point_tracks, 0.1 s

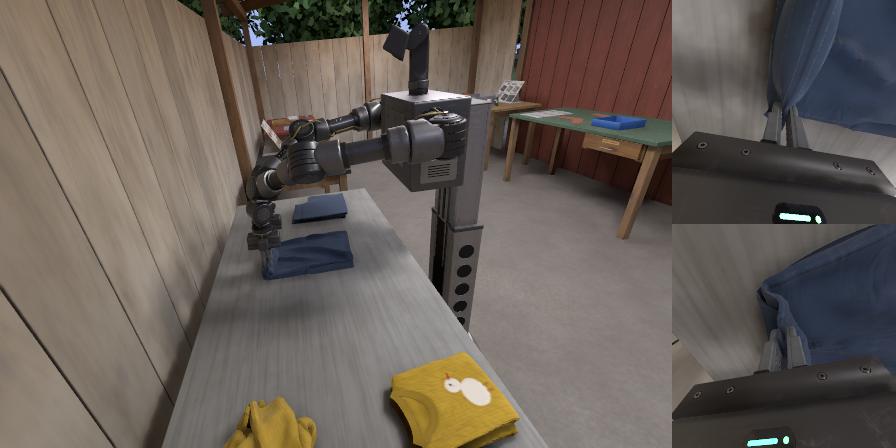R -266 81 1277, 4 89 44, 99 -9 10, 9. L -249 142 1148, 4 89 44, 99 -10 10, 8. Base. Camera 680, -9 -89 -45
0: (265.3, 216.2, 1.224)
1: (265.8, 243.3, 1.275)
2: (273.1, 242.5, 1.278)
10: (262.1, 233.0, 1.095)
11: (270.9, 261.5, 1.150)
12: (263.1, 262.4, 1.147)
base: (0.000, 0.000, 0.000)

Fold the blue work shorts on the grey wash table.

0: (265.6, 216.3, 1.224)
1: (266.4, 243.3, 1.276)
2: (272.9, 242.7, 1.278)
10: (262.5, 233.3, 1.096)
11: (270.8, 261.8, 1.150)
12: (263.8, 262.5, 1.148)
